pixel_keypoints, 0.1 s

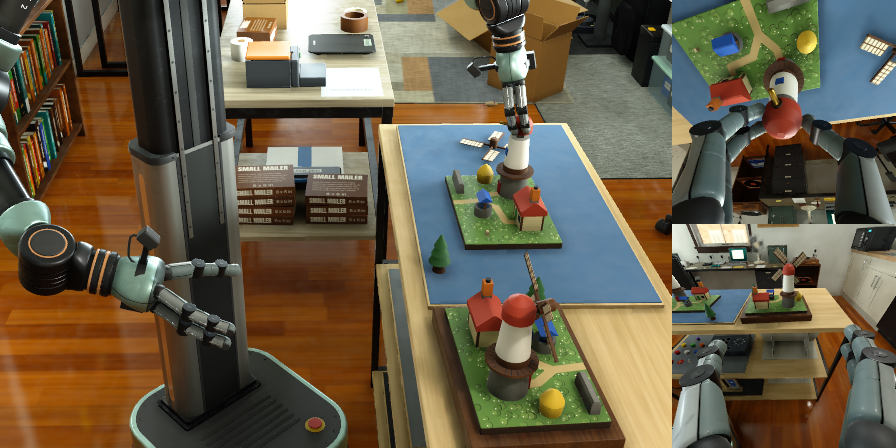R -147 102 1096, 96 24 18, 4 51 -86, 126, tips 0 -75 146, 12 74 147, -12 74 147. L 356 -200 1586, 24 86 46, 25 -51 83, 38, tips 0 27 145, 12 -28 147, -12 -28 147. Base. Camera 862, 0 -85 -53

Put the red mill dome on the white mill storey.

R300582500394567500385663500 L674259501683340497681353505t500490497i500507499m500509498 B500500500
